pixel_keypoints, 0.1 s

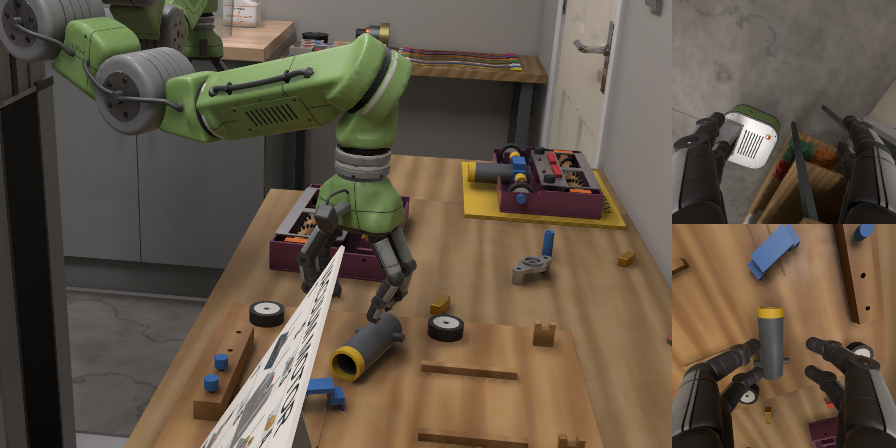R 20 84 1040, -5 93 36, -89 -21 40, 50, tips 18 -33 146, 18 33 147, -18 33 147, -18 -33 147. L -285 -260 1927, -4 94 35, 95 -7 29, 126, tips 18 74 147, 18 -74 147, -18 -74 147, -18 74 147. Base. Camera 524, 4 -94 -35

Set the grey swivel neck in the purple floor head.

R525486469547650469491626471t500500500i500500500m500500500r500500500 L364230500399314500330316500 B500500500
